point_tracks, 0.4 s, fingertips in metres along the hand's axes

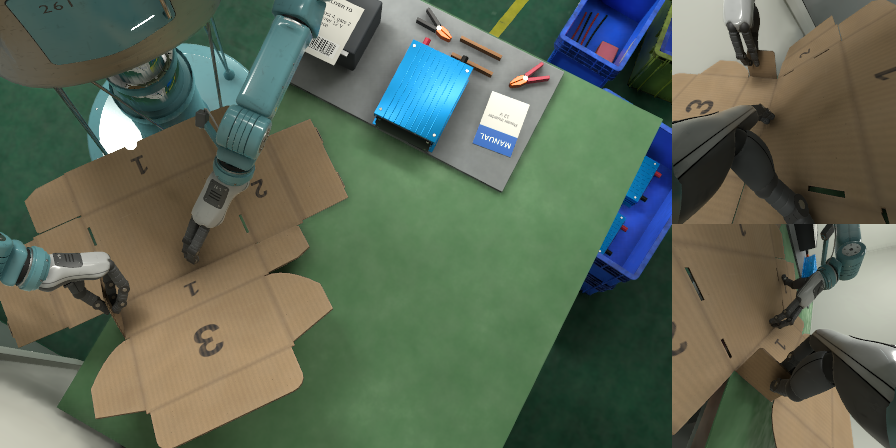R -356 126 1332, 29 70 65, 89 -45 10, 0, tips 15 37 125, 22 49 125, 5 50 125. L -204 -12 1447, 0 24 97, 49 -85 21, 96, tips 14 37 105, 21 -130 107, 7 -130 108. Base. Camera 1408, 0 -21 -98
0: (73.8, 250.8, 1.254)
1: (104.9, 305.4, 1.331)
2: (116.4, 299.5, 1.333)
3 thumb: (0.015, 0.037, 0.125)
4 index: (0.022, 0.049, 0.125)
5 middle: (0.005, 0.050, 0.125)
10: (206.2, 197.3, 1.331)
11: (233.6, 187.8, 1.460)
12: (198.9, 244.8, 1.435)
13 thumb: (0.014, 0.037, 0.105)
14 index: (0.021, -0.130, 0.107)
15 middle: (0.007, -0.130, 0.108)
base: (0.000, 0.000, 0.000)

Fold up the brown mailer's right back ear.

0: (64.4, 220.8, 1.297)
1: (97.5, 285.3, 1.347)
2: (108.8, 279.5, 1.349)
3 thumb: (0.017, 0.054, 0.118)
4 index: (0.020, 0.037, 0.121)
5 middle: (0.004, 0.046, 0.123)
10: (210.0, 198.4, 1.345)
11: (236.6, 187.4, 1.474)
12: (203.0, 244.4, 1.451)
13 thumb: (0.013, 0.028, 0.112)
14 index: (0.021, -0.129, 0.107)
15 middle: (0.003, -0.117, 0.115)
